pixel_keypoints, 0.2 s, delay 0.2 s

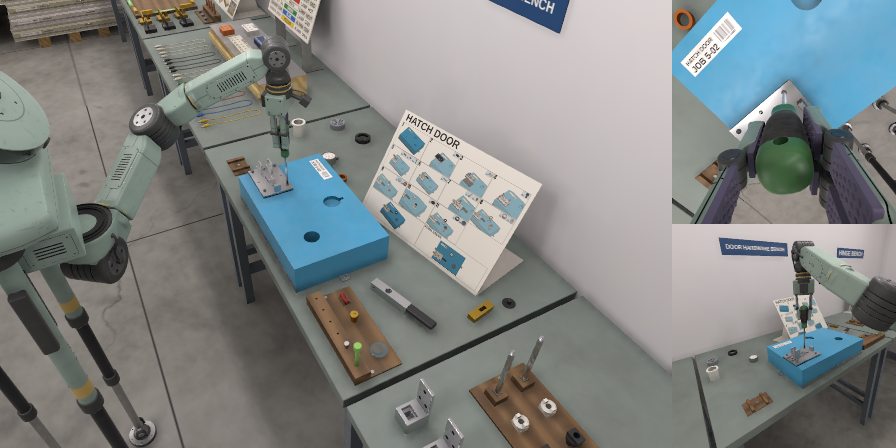R -147 -239 1434, 1 74 67, -25 65 -72, 31. Base. Camera 1042, 0 -74 -67

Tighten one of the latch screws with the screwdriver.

R443314501451371490444373512 B500500500
